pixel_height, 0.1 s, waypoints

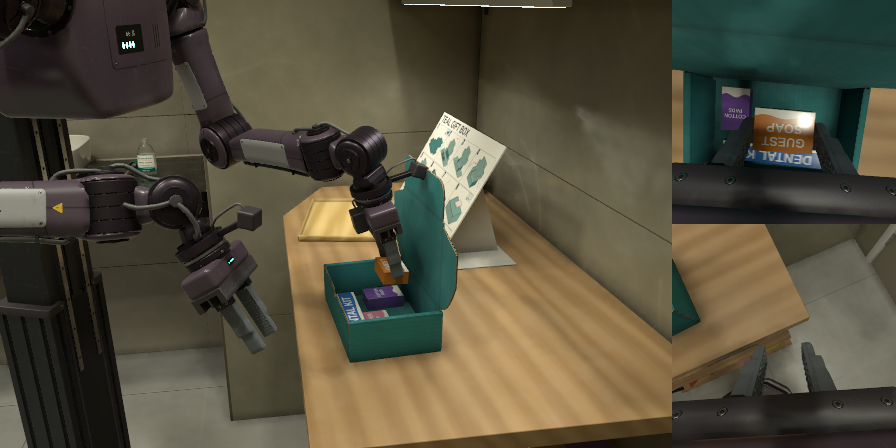R -112 418 724, 50 86 -12, -22 -1 -97, 36. L 84 432 985, 24 97 8, 19 3 -98, 61. Base. Camera 556, -1 34 94, 100 3 0

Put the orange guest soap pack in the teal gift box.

R260333138 L406268115498500490496 B500500500
